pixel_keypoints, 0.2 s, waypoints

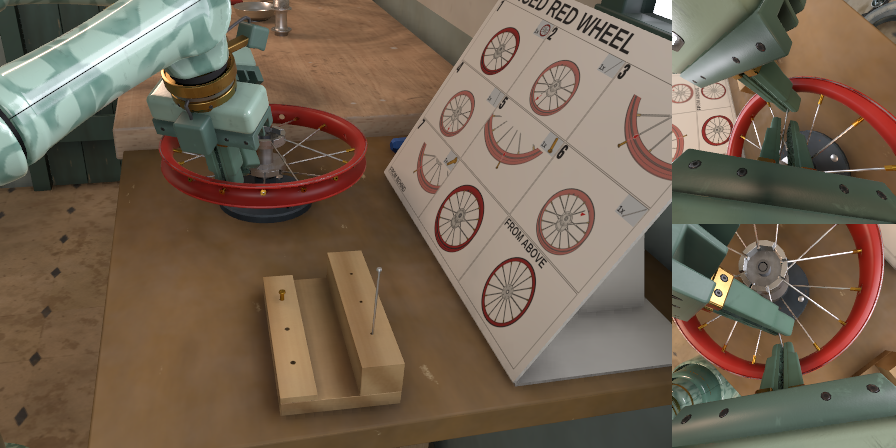R -118 -50 740, 8 65 75, 95 18 -26, 3. L -106 -72 768, 36 91 -18, -65 39 65, 10. Base. Camera 406, 3 -86 -50

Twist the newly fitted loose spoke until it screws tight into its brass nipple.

R369302500386429499400433501 L374270501399416503416396498 B500500500
